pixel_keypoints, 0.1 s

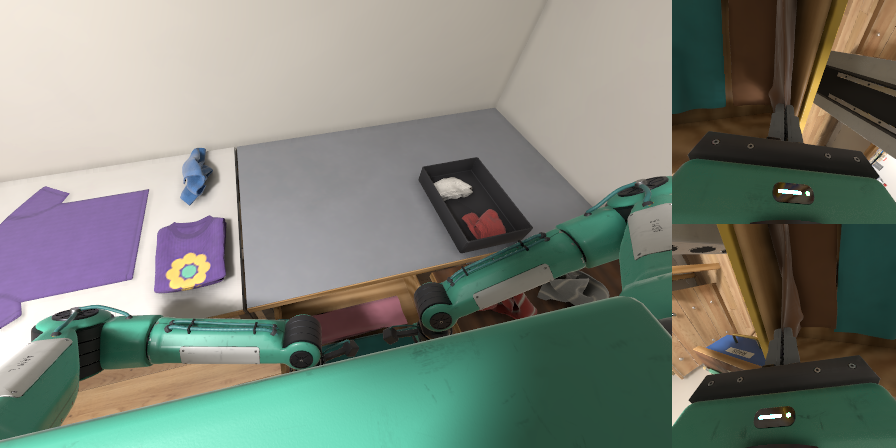R 217 348 652, 12 90 42, -20 -39 90, 2. L -37 400 614, 12 90 42, 21 39 -90, 2. Base. Head -12 54. Camera 1507, 0 -59 -81

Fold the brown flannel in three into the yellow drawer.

R592665528597737500591722511 L472715530483789502481771513 B500500500
